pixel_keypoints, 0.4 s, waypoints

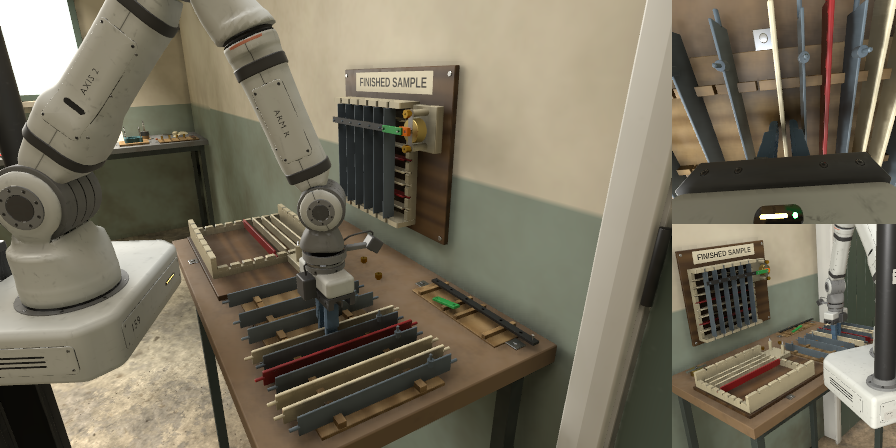R -14 180 704, 3 94 35, 46 29 -84, 15. Base. Camera 423, -3 -94 -34

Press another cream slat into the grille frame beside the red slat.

R488563501489653492494662510 B500500500
